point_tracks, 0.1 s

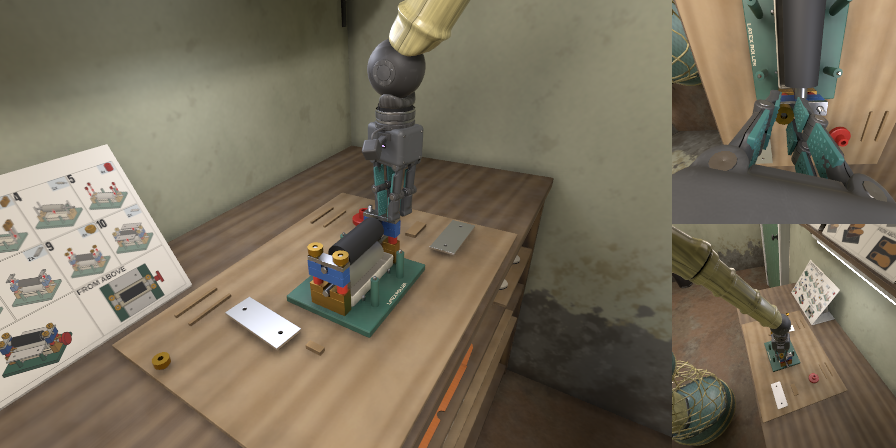R 103 -34 709, 5 87 48, -59 -36 72, 20. Base. Camera 464, -5 -87 -48
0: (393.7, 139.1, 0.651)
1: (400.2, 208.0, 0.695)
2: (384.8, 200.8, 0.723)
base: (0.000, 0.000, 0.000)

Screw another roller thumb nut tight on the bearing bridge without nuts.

0: (394.2, 138.7, 0.650)
1: (398.9, 206.6, 0.698)
2: (387.3, 201.1, 0.720)
